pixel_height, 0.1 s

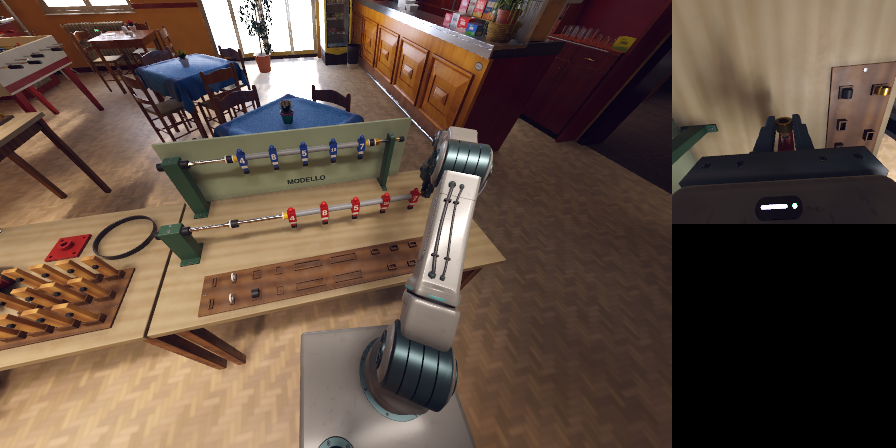R 369 617 695, 0 100 0, 22 0 -98, 23. Base. Camera 764, 0 76 65, 100 0 0

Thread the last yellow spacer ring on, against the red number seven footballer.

R424192147500500500477 B500500500
